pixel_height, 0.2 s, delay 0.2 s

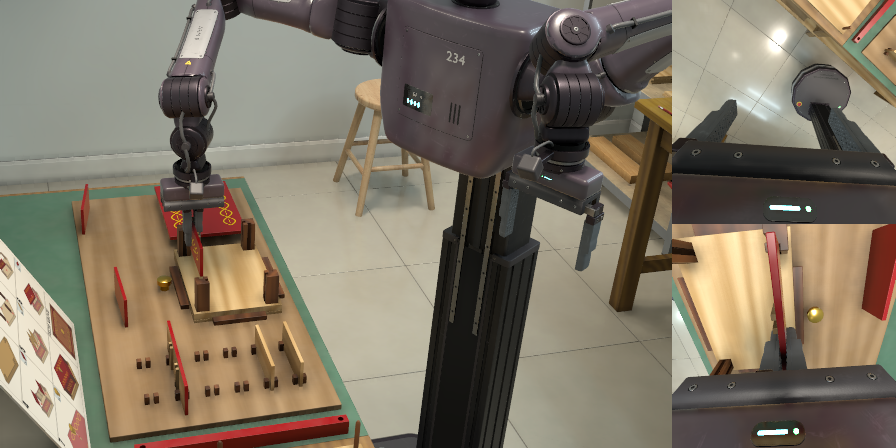R -210 980 1685, 0 100 0, -96 0 -29, 5. L 322 678 1203, 0 100 0, -74 0 68, 110. Base. Camera 1103, 3 48 87, 100 -6 0

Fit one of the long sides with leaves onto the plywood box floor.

R191248100500500500495 L543242425 B500500500
